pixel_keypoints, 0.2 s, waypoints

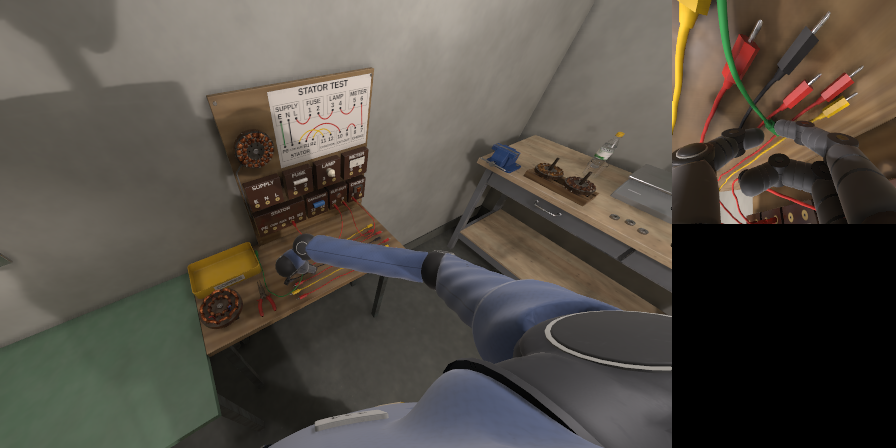R -154 171 1098, 5 11 99, -90 -43 9, 0, tips 0 -36 170, 15 -2 169, -15 -25 119. Base. Head -20 45. Camera 930, 0 -70 -71

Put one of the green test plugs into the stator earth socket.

R459558501466556501464555500t500519498i500500500m500500501 B500500500
